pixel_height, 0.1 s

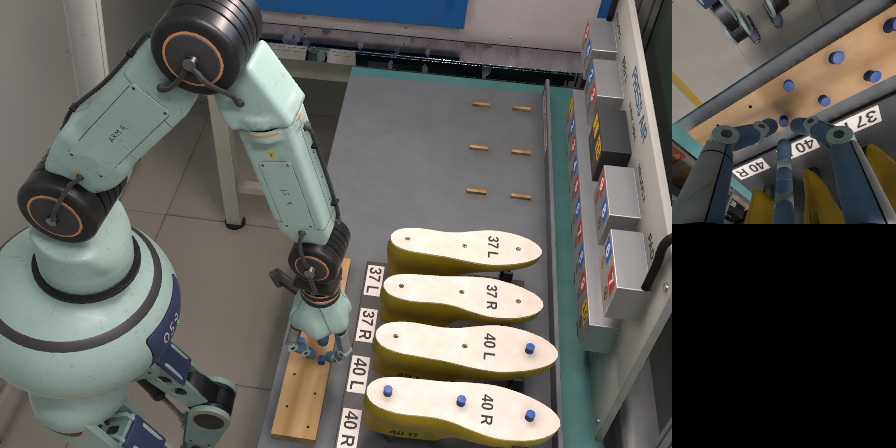R -21 1067 706, 0 100 1, 94 0 35, 19, tips 0 -17 146, 15 8 146, -15 9 146. Base. Camera 1137, 0 74 68, 100 0 0

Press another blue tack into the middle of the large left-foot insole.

R320354051500500500501t500501500i499500500m500500500 B500500500
